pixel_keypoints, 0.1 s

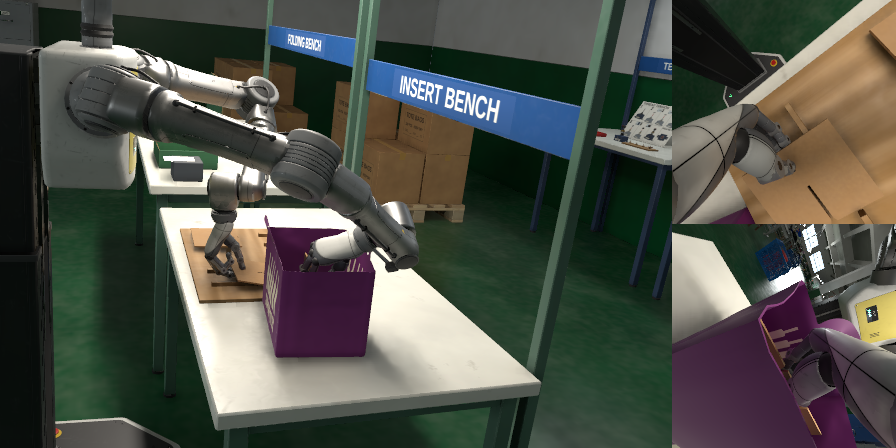R -45 131 1479, -36 66 66, -92 -13 -37, 0, tips 17 42 134, 26 58 135, 7 58 135, -11 47 60. L -264 118 1743, 53 73 43, 79 -61 6, 7, tips 17 -39 135, 26 -63 136, 7 -61 136, -11 -43 72. Base. Camera 689, 10 -95 -29

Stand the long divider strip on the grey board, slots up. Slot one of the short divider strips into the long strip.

Rt493518493i499493498m499493496r500499500 L373516500404561500398568500t501497500i500503500m500502499r500500500 B500500500
